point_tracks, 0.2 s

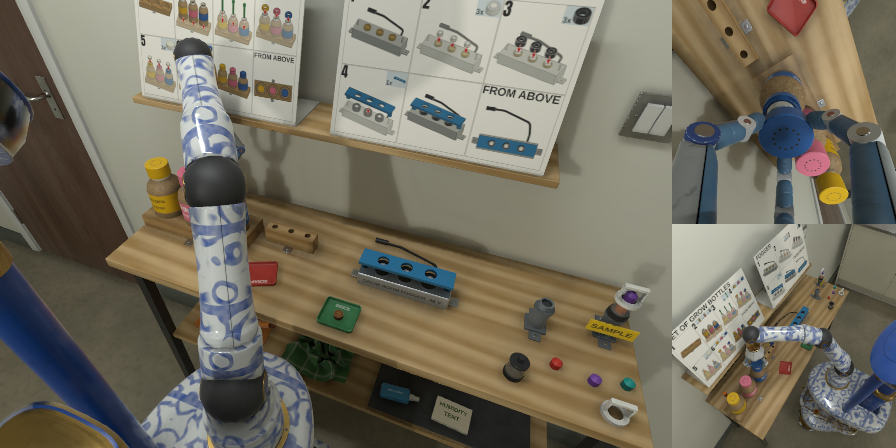R -279 -137 933, 0 74 67, -99 9 -11, 50, tips 0 -30 145, 29 18 146, -30 18 146. Base. Camera 747, 0 -75 -66
0: (207.3, 119.1, 0.853)
1: (233.0, 164.4, 0.937)
2: (203.0, 166.7, 0.929)
3: (0.000, -0.030, 0.145)
4: (0.029, 0.018, 0.146)
5: (-0.030, 0.018, 0.146)
base: (0.000, 0.000, 0.000)

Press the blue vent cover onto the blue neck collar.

0: (211.0, 127.2, 0.869)
1: (232.9, 171.2, 0.953)
2: (209.6, 173.0, 0.947)
3: (0.000, -0.003, 0.133)
4: (-0.009, -0.002, 0.124)
5: (0.008, -0.001, 0.124)
